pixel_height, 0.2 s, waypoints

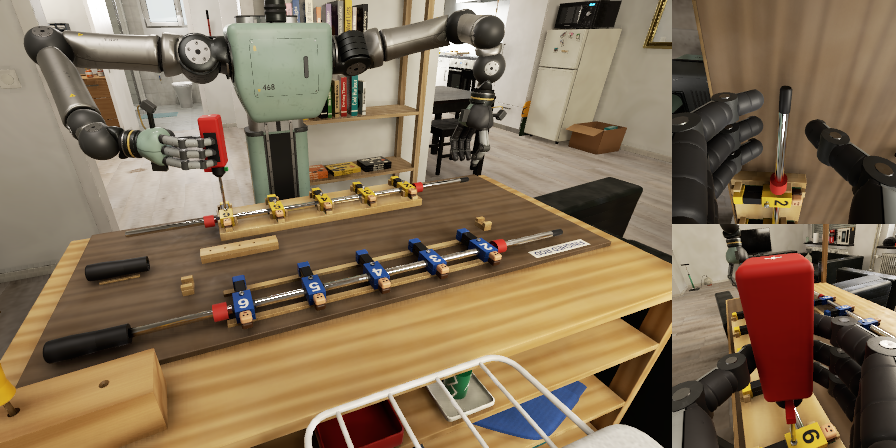R -278 216 762, 100 8 3, 3 1 -100, 35, tips 0 -27 144, 23 26 147, 0 26 147, -23 26 147. L 371 314 974, -7 100 -2, 33 0 -95, 34, tips 0 27 145, 23 -25 146, 0 -25 147, -23 -25 146. Base. Camera 424, -1 47 88, 100 2 0

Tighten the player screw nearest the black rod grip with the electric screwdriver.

R209146212500491500486t500537482i500476491m500475491r500475491 L468157109501499501501t500500500i500499500m500499500r500499500 B500500500
